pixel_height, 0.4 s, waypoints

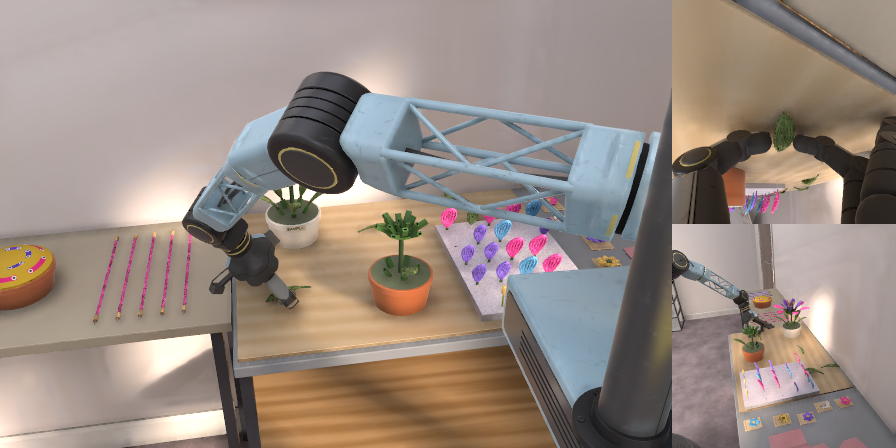R -139 843 1145, 39 86 32, -52 -8 85, 25, tips 0 -27 158, 30 123 159, 0 21 160, -30 123 159. Camera 864, -2 51 86, 100 3 0

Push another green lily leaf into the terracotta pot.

R281276057500500500496t500504500i500502498m500497500r500502498
